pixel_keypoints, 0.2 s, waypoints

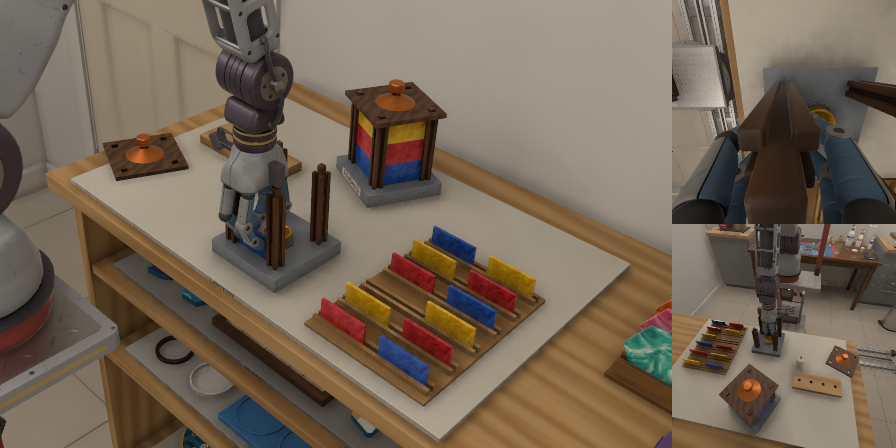R -118 12 1188, -5 82 57, 67 -39 63, 2, tips 18 -9 147, 18 9 147, -18 9 147, -18 -9 147. Camera 1624, 5 -82 -57

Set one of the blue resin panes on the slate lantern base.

R419406500412517499425505501t500500499i500501499m500501499r500500499
